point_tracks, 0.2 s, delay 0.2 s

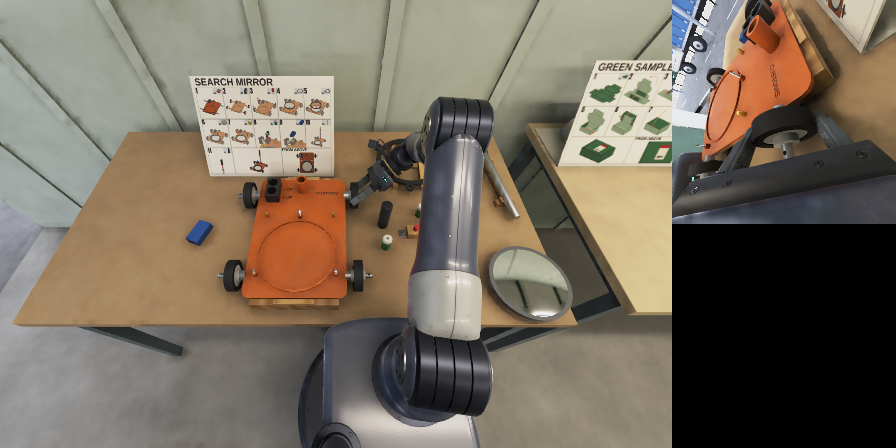R 55 -88 857, -76 57 30, 1 -46 89, 79. Base. Head 0 57. Camera 716, 0 -54 -84
0: (385.1, 169.5, 0.821)
1: (353.8, 200.5, 0.813)
2: (352.2, 188.6, 0.901)
base: (0.000, 0.000, 0.000)
head: (-0.001, 0.996)

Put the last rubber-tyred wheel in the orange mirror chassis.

0: (385.3, 169.6, 0.821)
1: (354.2, 201.6, 0.806)
2: (352.1, 187.9, 0.907)
base: (0.000, 0.000, 0.001)
